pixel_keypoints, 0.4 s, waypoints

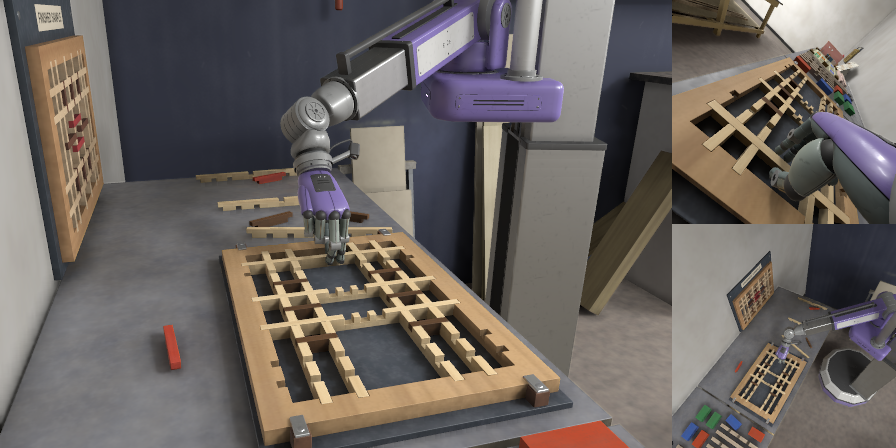R -5 47 959, -1 95 32, 33 31 -89, 17, tips 15 30 122, 23 64 123, 5 62 122, -8 29 67, -17 31 60. Base. Camera 1202, 0 -94 -34

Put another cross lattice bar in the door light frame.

R486396539482492539490504536t500500500i501503500m502503500r499502509l500501511 B500500500
